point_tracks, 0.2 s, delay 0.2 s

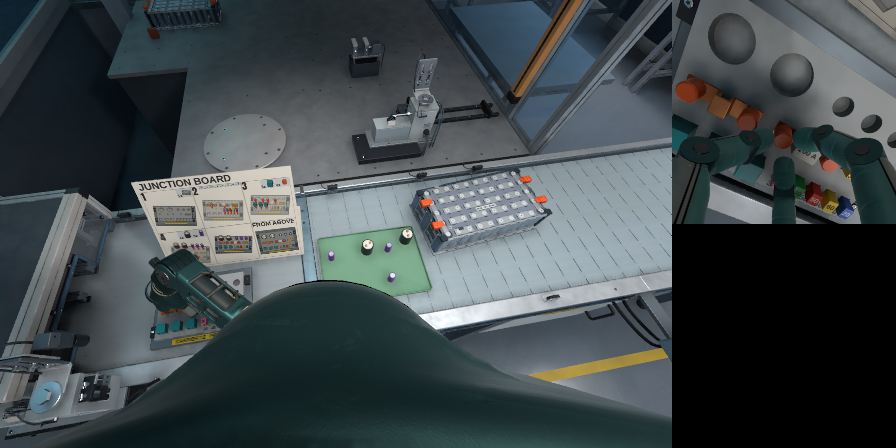R -397 217 779, 0 49 87, 98 -15 9, 19, tips 0 -18 152, 15 9 152, -15 9 152. Base. Camera 855, 0 -50 -87
0: (169.5, 288.8, 0.675)
1: (184.4, 302.6, 0.777)
2: (199.0, 300.1, 0.781)
3: (0.000, -0.018, 0.152)
4: (0.015, 0.009, 0.152)
5: (-0.015, 0.009, 0.152)
base: (0.000, 0.000, 0.000)

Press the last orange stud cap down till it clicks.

0: (170.4, 289.3, 0.678)
1: (184.7, 303.0, 0.780)
2: (199.9, 300.4, 0.784)
3: (0.000, -0.019, 0.153)
4: (0.017, 0.009, 0.153)
5: (-0.016, 0.010, 0.152)
